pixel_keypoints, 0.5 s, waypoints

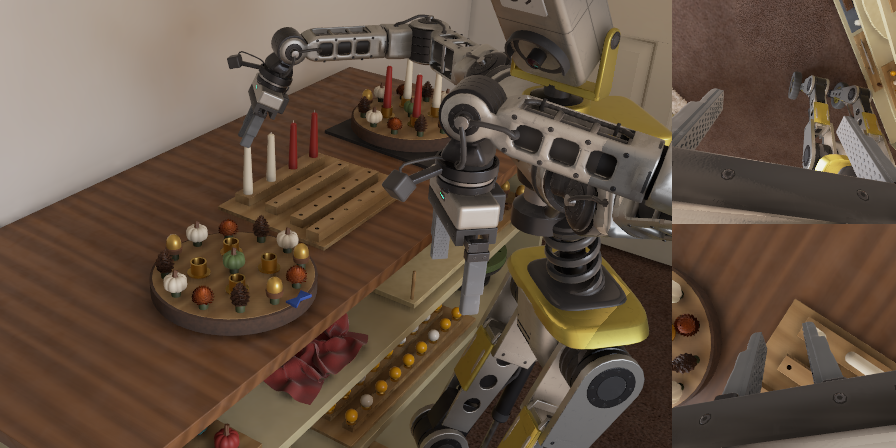R -185 -179 1822, -45 82 36, -17 -48 86, 36. L 139 60 1047, -3 87 49, -18 -49 86, 110. Base. Camera 914, 3 -87 -49

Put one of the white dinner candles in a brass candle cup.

R434283518412367518409350517 L627439500 B500500500
